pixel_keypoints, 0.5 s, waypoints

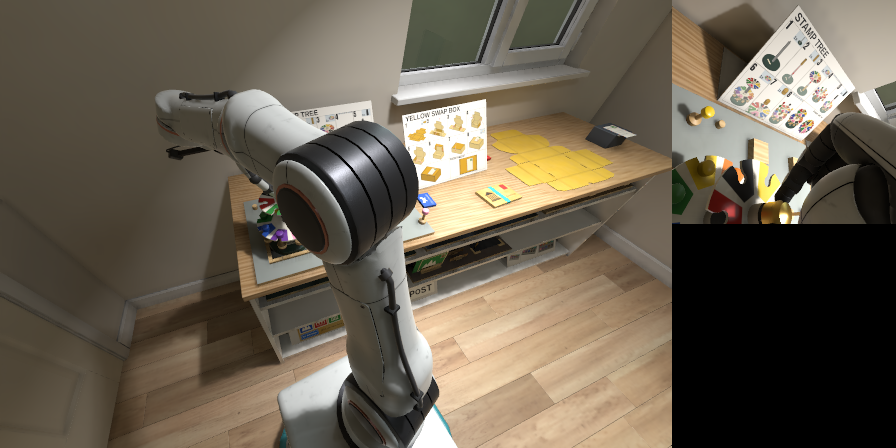R -163 -104 725, 40 70 59, 25 -70 67, 10, tips 21 45 176, 22 88 178, 10 64 89, -15 61 80, -31 59 72. Camera 688, 0 -69 -72

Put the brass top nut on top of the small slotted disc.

R425381532436447506448439503t500499500i500501500m500500500r500500500l501500501
